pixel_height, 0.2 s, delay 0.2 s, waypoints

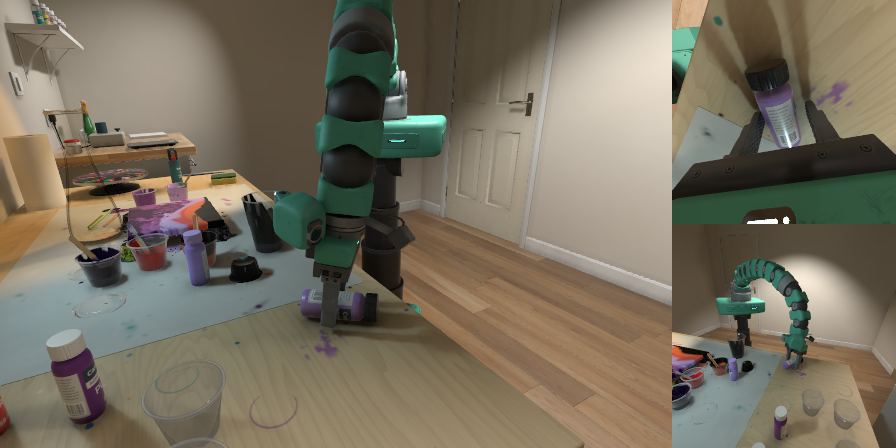R -15 295 468, -13 99 3, -20 0 -98, 58. Camera 316, -1 34 94, 100 4 0

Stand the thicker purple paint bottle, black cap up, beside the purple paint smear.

R337305021507500533500
